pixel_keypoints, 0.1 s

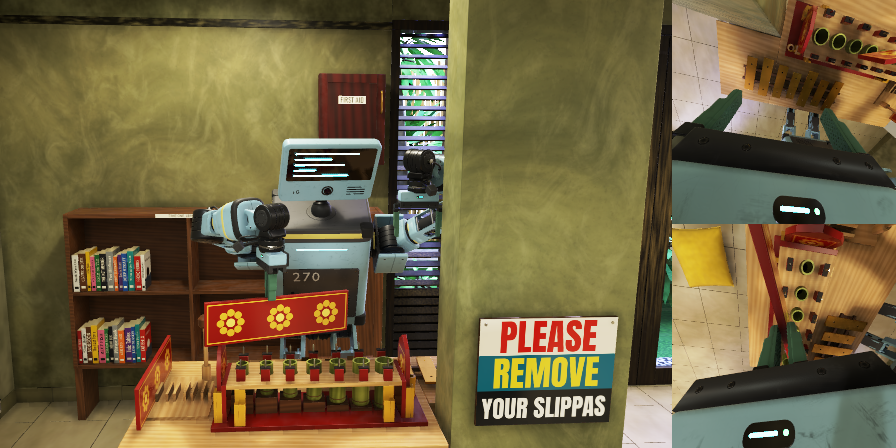R -172 187 1536, -3 99 17, -42 -17 89, 11. L 237 24 1706, -1 99 17, -100 0 -7, 110. Base. Camera 1538, 1 -99 -17

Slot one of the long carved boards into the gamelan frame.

R450540492450608495448605489 L581450500 B500500500
